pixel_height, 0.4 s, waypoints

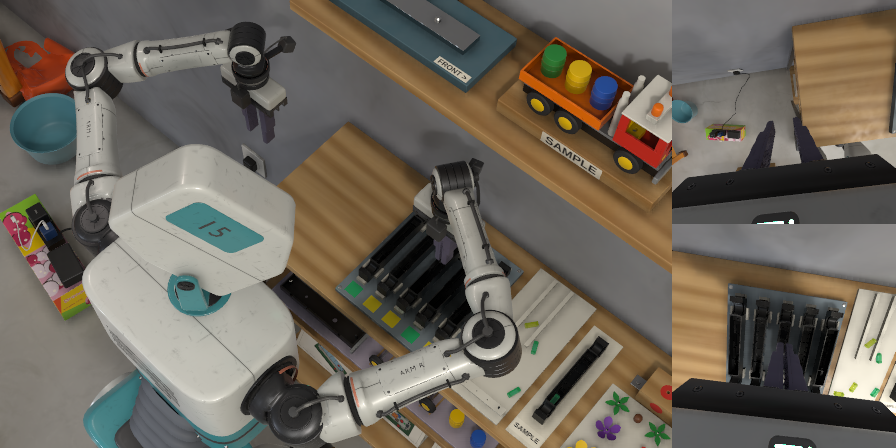R 170 1661 897, 1 100 0, 73 -1 -68, 4. L -185 1602 1151, 0 100 0, 74 0 -68, 35. Base. Camera 1734, -2 86 50, 100 2 0

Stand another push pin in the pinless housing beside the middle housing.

R438227059502502500502 L260129132499500500500 B500500500
